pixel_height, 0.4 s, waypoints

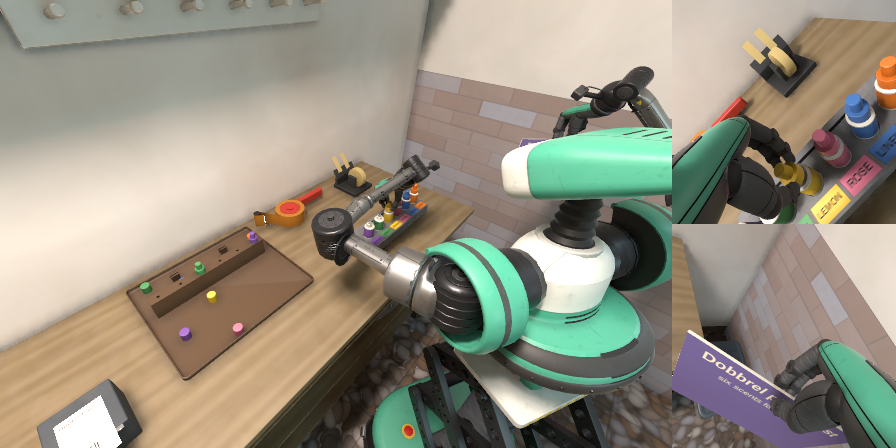R 681 375 855, 0 100 0, -1 0 100, 0, tips 16 39 124, 24 52 125, 5 53 125, -10 43 56, -22 42 51. L 195 610 852, 3 100 0, 54 -1 -84, 18, tips 15 -30 124, 24 -64 125, 5 -62 125, -10 -42 56, -22 -41 51. Base. Camera 717, 1 63 77, 100 -2 0

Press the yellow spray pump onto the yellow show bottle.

R559142343t504519492i497490496m500492496r500499500l500500500 L388205106500500500485t502480493i498512496m500510496r500500500l500500500 B500500500
